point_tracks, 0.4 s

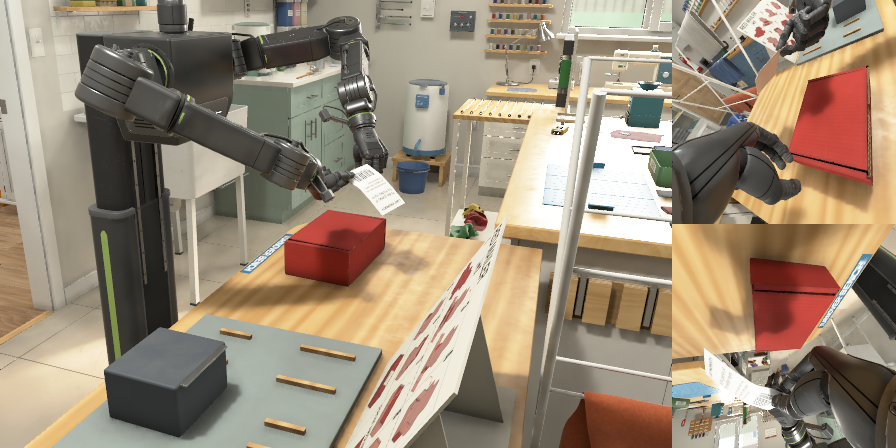R 24 -90 1211, 79 -28 54, -36 51 78, 0, tips 12 34 104, 14 42 105, 5 38 53, -8 36 48, -19 35 43. L 63 -98 1400, -7 90 44, -44 -42 79, 20, tips 13 -23 105, 20 -55 105, 5 -56 106, -8 -34 55, -18 -33 50. Base. Camera 535, 2 -94 -34
0: (297.0, 192.8, 1.146)
1: (349.4, 174.0, 1.203)
2: (345.6, 179.8, 1.219)
3: (0.012, 0.034, 0.104)
4: (0.014, 0.042, 0.105)
5: (0.005, 0.038, 0.053)
6: (-0.008, 0.036, 0.048)
7: (-0.019, 0.035, 0.043)
10: (367.6, 128.4, 1.348)
11: (358.5, 176.4, 1.416)
12: (367.0, 182.9, 1.384)
13: (0.013, -0.023, 0.105)
14: (0.020, -0.055, 0.105)
15: (0.005, -0.056, 0.106)
16: (-0.008, -0.034, 0.055)
17: (-0.018, -0.033, 0.050)
base: (0.000, 0.000, 0.000)

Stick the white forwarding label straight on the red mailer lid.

0: (279.0, 206.7, 1.154)
1: (318.5, 189.1, 1.243)
2: (313.1, 195.3, 1.255)
3: (0.013, 0.042, 0.101)
4: (0.016, 0.034, 0.102)
7: (-0.018, 0.035, 0.043)
10: (371.6, 137.0, 1.303)
11: (362.2, 186.3, 1.370)
12: (371.1, 193.2, 1.338)
14: (0.020, -0.055, 0.106)
16: (-0.008, -0.034, 0.056)
17: (-0.017, -0.033, 0.050)
